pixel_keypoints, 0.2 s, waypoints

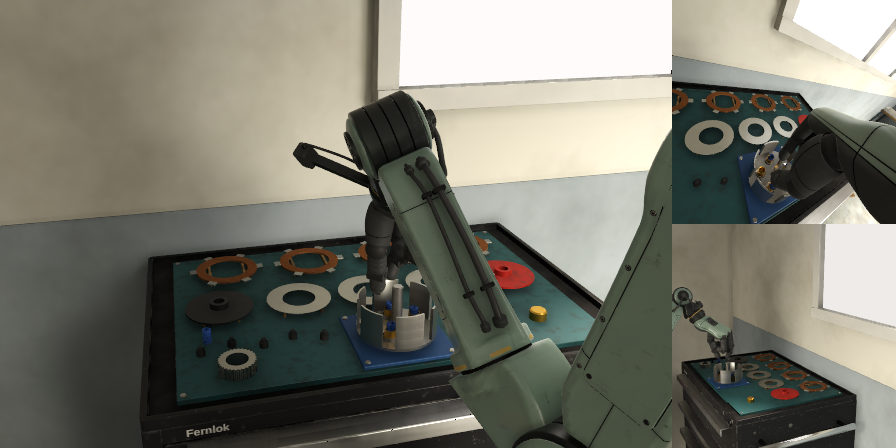R 66 65 836, -14 87 47, 52 -34 78, 9, tips 20 36 149, 21 76 150, 7 52 89, -13 49 80. Base. Camera 476, 0 -93 -37

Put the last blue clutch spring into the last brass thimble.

R527454509508586501518570507t500499500i500501500m500500500r500500500 B500500500
